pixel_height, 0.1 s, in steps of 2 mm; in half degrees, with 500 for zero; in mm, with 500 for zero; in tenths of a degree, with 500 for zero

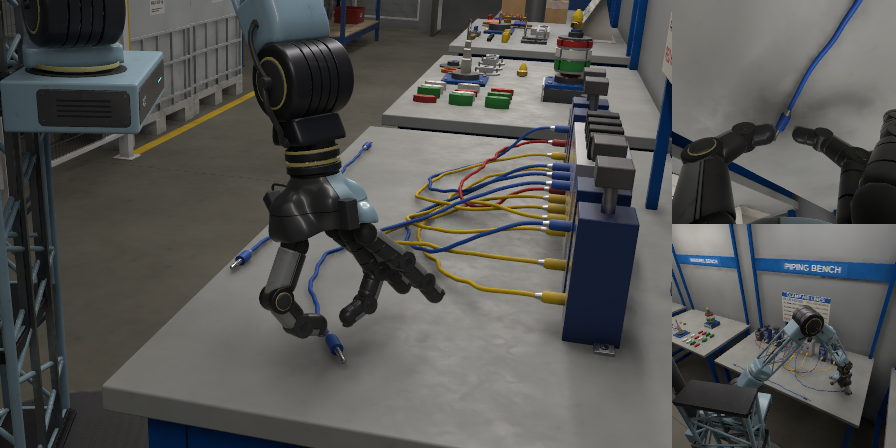R 13 424 860, 15 98 -13, 82 -5 57, 20, tips 0 -23 158, 30 125 157, 0 20 160, -30 124 157. Base. Camera 1293, 1 33 94, 100 -4 0

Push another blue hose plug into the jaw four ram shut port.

R331335428499502501499t500500500i500500500m500500500r500500500 B500500500
